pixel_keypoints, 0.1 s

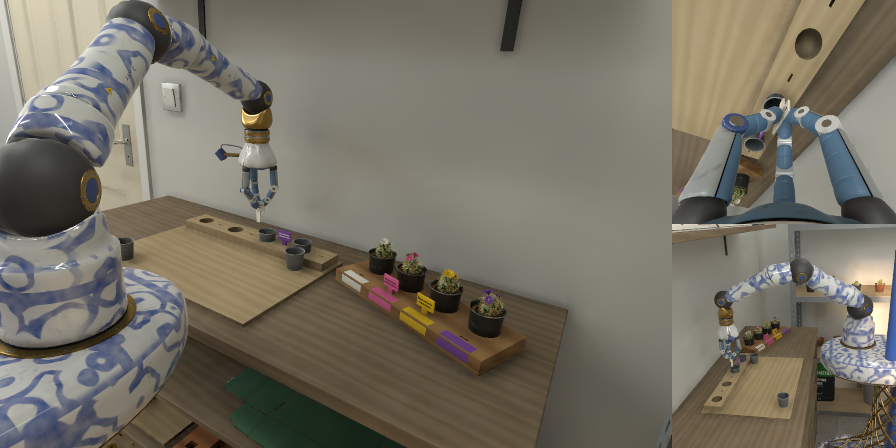R -193 -54 1073, -4 94 33, 57 -25 78, 0, tips 0 -10 146, 6 4 145, -6 4 145. Base. Camera 435, 5 -94 -33

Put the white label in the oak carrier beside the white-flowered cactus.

R437393471434467471440465471t500512493i486490491m514491490 B500500500
